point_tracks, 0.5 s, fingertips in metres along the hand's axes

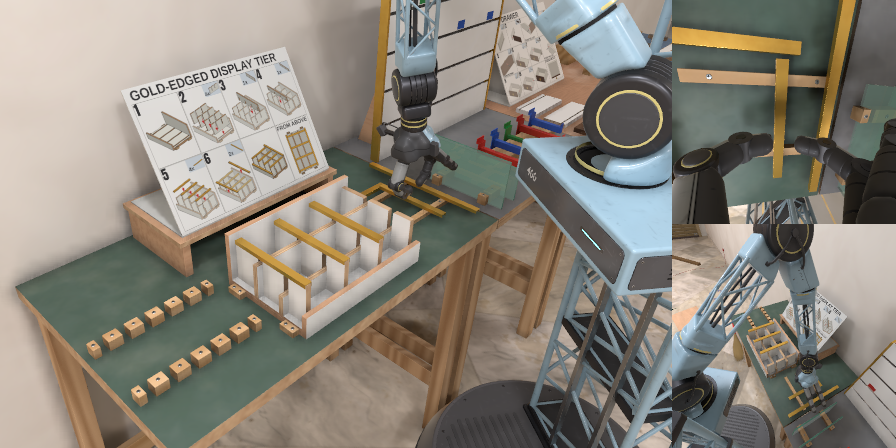R 191 -87 1456, 8 77 64, 68 -51 53, 25, tips 0 -25 158, 30 125 157, 0 23 160, -30 123 158. Base. Camera 768, 3 -84 -55
0: (412.9, 145.9, 1.380)
1: (407.3, 191.8, 1.445)
2: (418.4, 183.1, 1.468)
3 thumb: (0.000, -0.025, 0.158)
4 index: (0.030, 0.125, 0.157)
5 middle: (0.000, 0.023, 0.160)
6 ring: (-0.030, 0.123, 0.158)
base: (0.000, 0.000, 0.000)

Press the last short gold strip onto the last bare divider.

0: (411.3, 151.9, 1.388)
1: (406.2, 197.1, 1.453)
2: (417.2, 188.1, 1.477)
3 thumb: (0.000, -0.026, 0.157)
6 ring: (-0.030, 0.125, 0.157)
